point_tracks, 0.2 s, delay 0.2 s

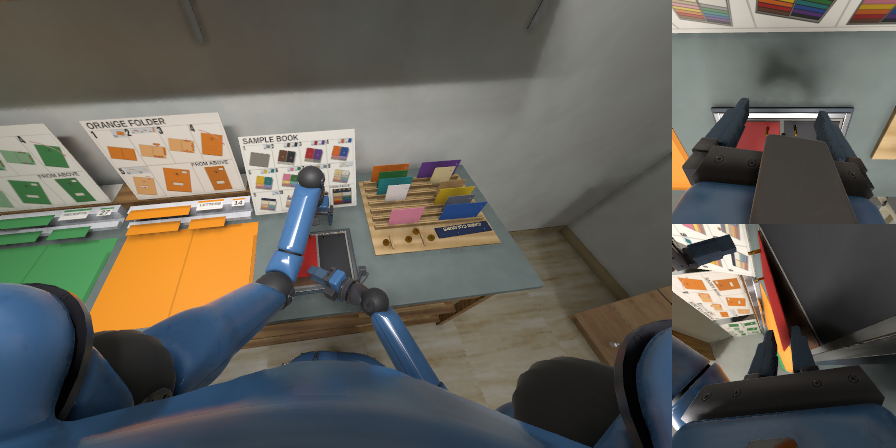R -71 160 726, -78 -22 59, 25 75 61, 22. L -74 -14 833, -1 51 86, 100 6 -2, 94. Base. Camera 731, 0 -58 -81
0: (342.7, 286.5, 0.656)
1: (311.0, 268.2, 0.713)
2: (315.0, 276.3, 0.739)
10: (312.9, 199.7, 0.730)
11: (330.5, 220.2, 0.832)
12: (300.0, 218.2, 0.834)
base: (0.000, 0.000, 0.000)

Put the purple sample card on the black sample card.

0: (342.4, 289.9, 0.634)
1: (312.4, 271.0, 0.704)
2: (318.3, 278.6, 0.729)
